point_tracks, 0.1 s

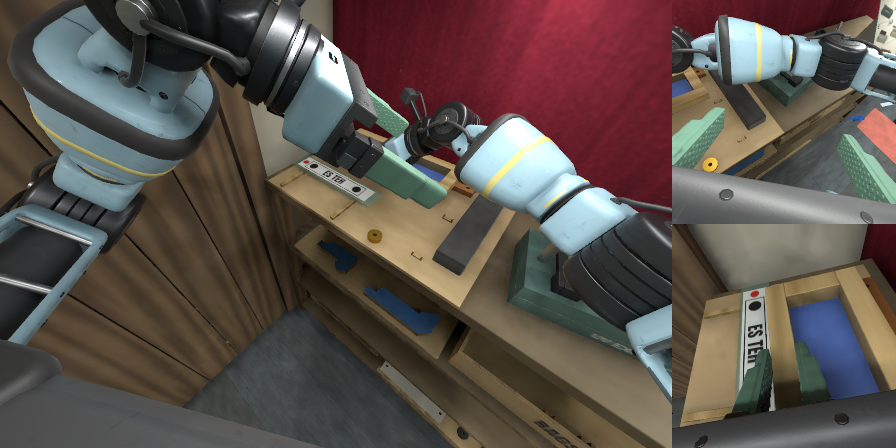R 82 -168 605, -62 1 78, 65 -55 52, 23. L 71 -69 245, 82 35 46, 6 73 -68, 110. Base. Camera 427, 0 -68 -73
0: (411.8, 140.3, 0.511)
1: (363.7, 157.3, 0.594)
2: (374.0, 150.0, 0.616)
10: (299.5, 76.1, 0.191)
11: (428.3, 196.1, 0.201)
12: (393.1, 121.7, 0.289)
base: (0.000, 0.000, 0.000)

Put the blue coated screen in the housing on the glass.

0: (420.8, 125.6, 0.470)
1: (367.2, 147.9, 0.549)
2: (374.9, 141.2, 0.568)
10: (299.9, 76.5, 0.190)
11: (428.6, 196.5, 0.201)
12: (393.3, 121.9, 0.289)
